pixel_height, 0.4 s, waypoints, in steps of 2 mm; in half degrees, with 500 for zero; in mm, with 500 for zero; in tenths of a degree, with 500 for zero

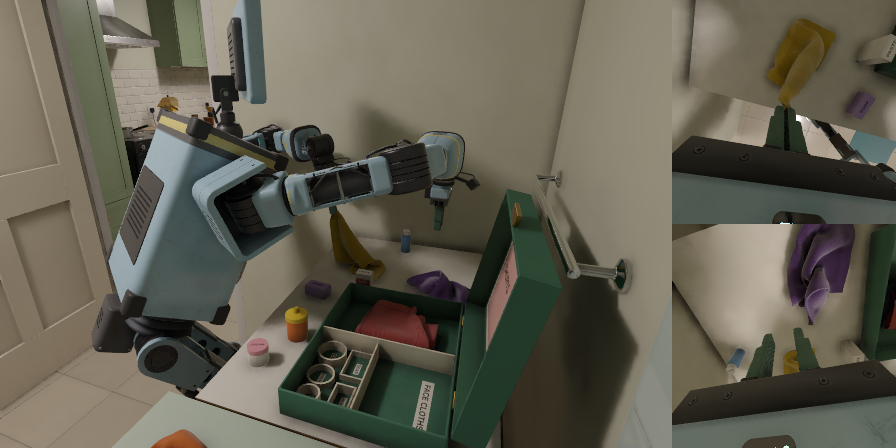R 295 403 1042, -1 100 1, -36 1 -93, 27. L -11 409 1190, 19 98 -11, -28 -5 -96, 3. Base. Camera 1389, 0 36 93, 100 0 0

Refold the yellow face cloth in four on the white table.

R437223493 L327214478499503496501 B500500500
